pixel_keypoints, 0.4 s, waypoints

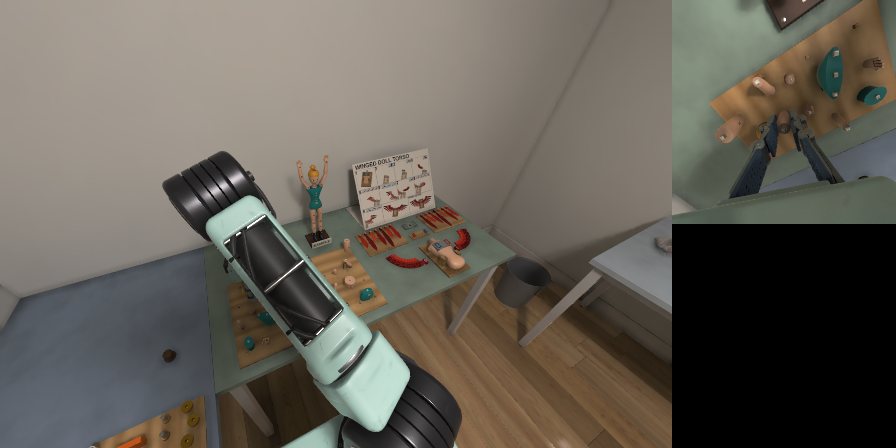R -278 231 832, -2 77 64, 16 63 -76, 21. Base. Camera 766, 0 -77 -64

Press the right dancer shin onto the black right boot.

R422557460428591454428598473
